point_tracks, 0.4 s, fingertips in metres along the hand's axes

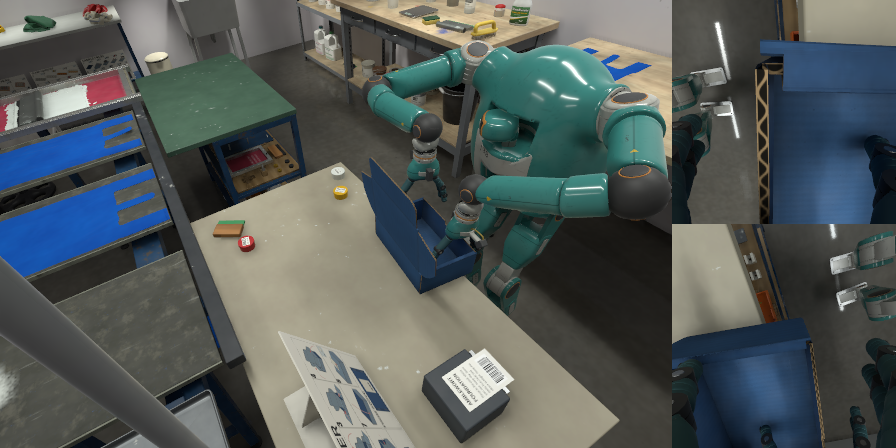R 245 -68 1087, 7 73 68, 96 -23 15, 126, tips 0 -77 145, 12 74 146, -12 74 147. L 327 85 1035, 1 71 71, -93 27 -25, 126, tips 0 76 145, 12 -75 147, -12 -75 146. Base. Camera 817, -9 -72 -69
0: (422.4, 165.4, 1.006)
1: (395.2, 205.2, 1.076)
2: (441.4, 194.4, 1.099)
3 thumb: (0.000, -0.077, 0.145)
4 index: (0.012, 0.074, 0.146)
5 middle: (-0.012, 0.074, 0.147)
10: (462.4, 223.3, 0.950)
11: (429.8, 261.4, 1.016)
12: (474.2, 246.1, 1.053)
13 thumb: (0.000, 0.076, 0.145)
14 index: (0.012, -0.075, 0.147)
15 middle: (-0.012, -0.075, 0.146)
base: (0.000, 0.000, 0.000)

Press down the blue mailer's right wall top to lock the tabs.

0: (421.2, 157.2, 0.987)
1: (398.8, 197.2, 1.064)
2: (439.2, 186.8, 1.077)
3 thumb: (0.000, -0.061, 0.145)
4 index: (0.012, 0.058, 0.146)
5 middle: (-0.012, 0.058, 0.147)
10: (460.3, 230.7, 0.958)
11: (433.8, 268.5, 1.031)
12: (475.6, 249.8, 1.058)
13 thumb: (0.000, 0.051, 0.152)
15 middle: (-0.012, -0.074, 0.146)
